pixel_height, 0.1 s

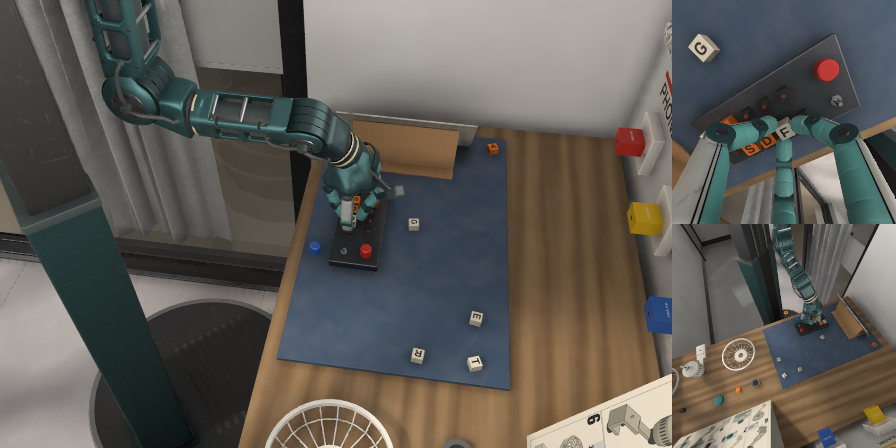R 20 884 799, 0 100 0, -94 0 -34, 18, tips 0 -17 152, 15 8 152, -15 9 152. Base. Camera 932, -1 75 66, 100 1 0

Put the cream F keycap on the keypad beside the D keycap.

R350215048500500500485t500503499i498498498m504496498 B500500500
